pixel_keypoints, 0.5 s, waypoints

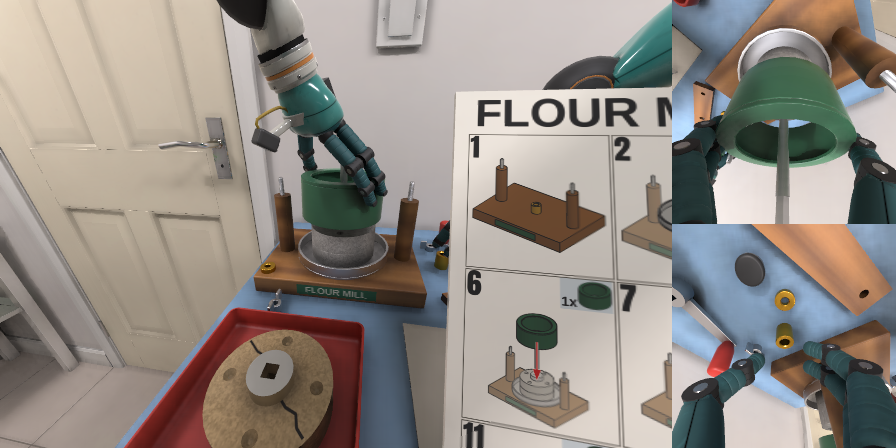R 201 25 395, -32 73 61, -62 33 -72, 41, tips 0 -30 145, 12 29 147, -12 29 146. L 7 -67 353, 36 66 66, -66 -32 68, 126, tips 0 74 145, 12 -68 147, -12 -69 147. Base. Head -14 24. Camera 1065, 0 -91 -41

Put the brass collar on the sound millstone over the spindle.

R663439503616513507606534499t500500500i500500500m500500500 L470324497480427486536451516t500464507i500527503m500544504 B500500500
